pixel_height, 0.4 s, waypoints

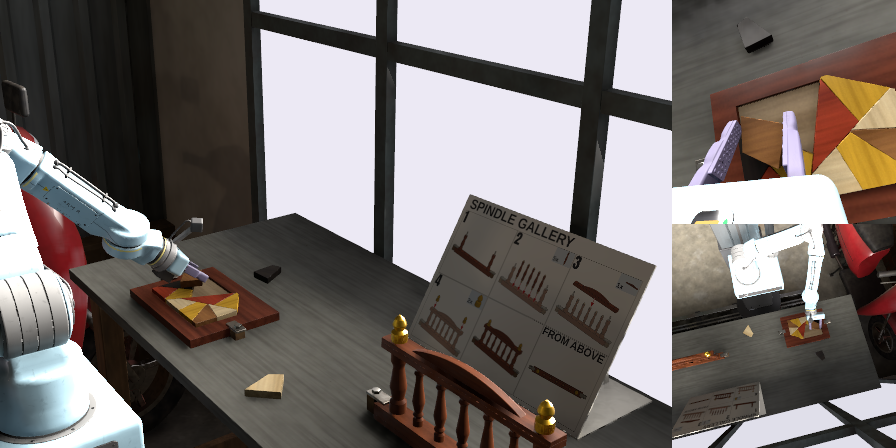R -287 784 1717, 68 64 37, 48 0 -88, 50. Base. Camera 842, 0 36 93, 100 1 0

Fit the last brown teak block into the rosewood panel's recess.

R210281057501499500494 B500500500
